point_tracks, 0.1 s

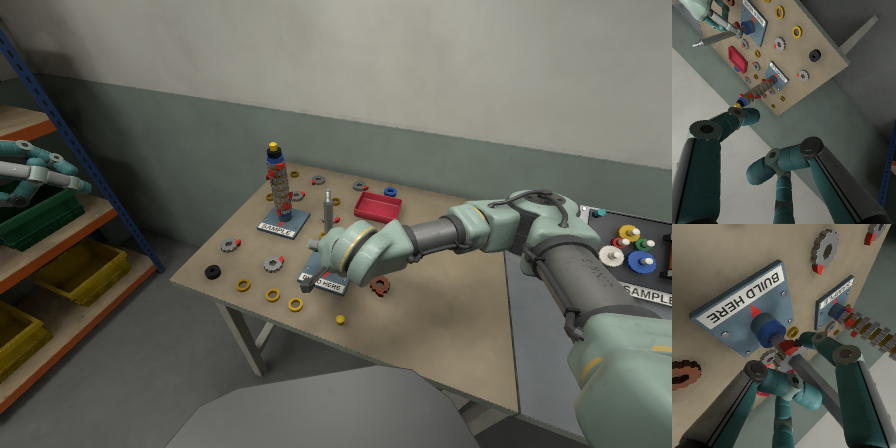R -11 62 620, -21 8 97, -20 -98 4, 45, tips 0 28 102, 28 12 150, -29 15 150. L -403 -51 406, 47 15 87, -46 88 9, 55, tips 0 -28 102, 34 -20 147, -34 -20 147. Base. Head -9 43. Camera 553, 0 -73 -68
0: (342.7, 251.0, 0.503)
1: (333.1, 264.2, 0.619)
2: (327.3, 236.1, 0.621)
3: (0.000, 0.028, 0.102)
4: (0.028, 0.012, 0.150)
5: (-0.029, 0.015, 0.150)
10: (-79.7, 160.2, 0.302)
11: (55.3, 211.1, 0.410)
12: (74.0, 166.1, 0.403)
13: (0.000, -0.028, 0.102)
14: (0.034, -0.020, 0.147)
15: (-0.034, -0.020, 0.147)
base: (0.000, 0.000, 0.000)
head: (-0.155, 0.747)

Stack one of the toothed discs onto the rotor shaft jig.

0: (342.5, 260.2, 0.521)
1: (332.5, 268.2, 0.637)
2: (328.1, 247.0, 0.639)
3: (0.000, 0.028, 0.101)
4: (0.019, 0.011, 0.148)
5: (-0.020, 0.013, 0.149)
10: (-79.8, 160.3, 0.302)
11: (55.2, 211.2, 0.410)
12: (73.9, 166.1, 0.403)
13: (0.000, -0.028, 0.103)
15: (-0.035, -0.020, 0.147)
